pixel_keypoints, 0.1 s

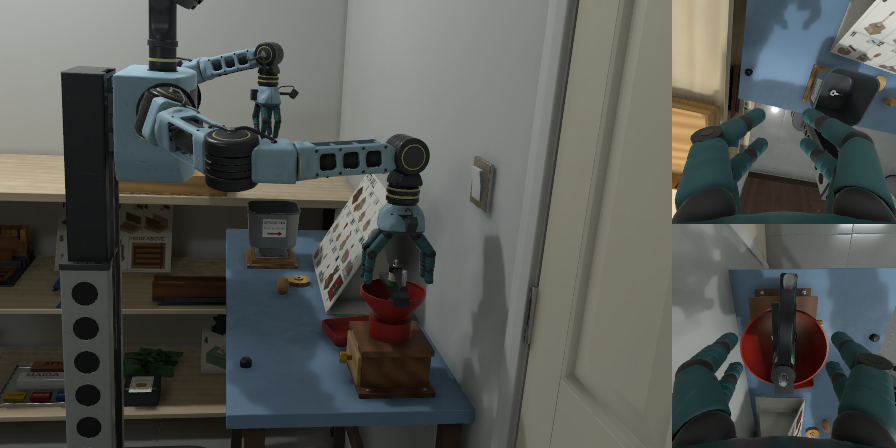R 112 91 1339, -5 97 24, -99 -2 -15, 97, tips 19 -55 131, 19 57 132, -19 56 132, -19 -56 132. L -201 -263 2102, -6 96 26, 37 27 -89, 37, tips 19 27 131, 19 -27 131, -19 -26 131, -19 26 131. Base. Camera 653, 6 -96 -27

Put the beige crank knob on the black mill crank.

R558462525580554524529555526t500511499i500490499m500490499r500511499 L431300500433365498427360502t500500500i500500500m500500500r500500500 B500500500
